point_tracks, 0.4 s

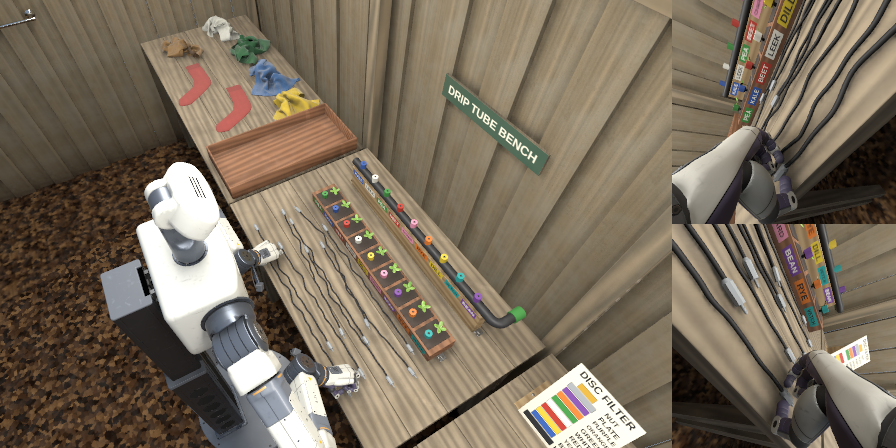R 37 520 1343, 29 83 48, 85 -45 27, 9, tips 16 30 106, 18 64 108, 6 43 74, -10 40 66, -22 39 60. L -256 133 1639, -19 20 96, -85 45 -26, 9, tips 17 -30 106, 18 -64 108, 6 -44 74, -10 -40 66, -21 -39 59. Base. Camera 2204, -1 -60 -80
0: (335.6, 364.0, 1.286)
1: (343.0, 392.5, 1.339)
2: (350.8, 387.3, 1.347)
3: (0.016, 0.030, 0.106)
4: (0.018, 0.064, 0.108)
5: (0.006, 0.043, 0.074)
6: (-0.010, 0.040, 0.066)
7: (-0.022, 0.039, 0.060)
10: (268.9, 253.8, 1.524)
11: (264.1, 259.7, 1.635)
12: (271.0, 256.1, 1.643)
13: (0.017, -0.030, 0.106)
14: (0.018, -0.064, 0.108)
15: (0.006, -0.044, 0.074)
16: (-0.010, -0.040, 0.066)
17: (-0.021, -0.039, 0.059)
base: (0.000, 0.000, 0.000)

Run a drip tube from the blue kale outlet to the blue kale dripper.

0: (336.1, 364.4, 1.287)
1: (344.4, 392.4, 1.341)
2: (350.2, 388.6, 1.346)
3: (0.017, 0.034, 0.106)
4: (0.019, 0.057, 0.108)
5: (0.006, 0.043, 0.075)
7: (-0.021, 0.039, 0.060)
10: (269.1, 254.0, 1.526)
11: (265.0, 259.4, 1.639)
12: (270.3, 256.7, 1.644)
13: (0.018, -0.033, 0.106)
14: (0.018, -0.058, 0.108)
17: (-0.021, -0.039, 0.060)
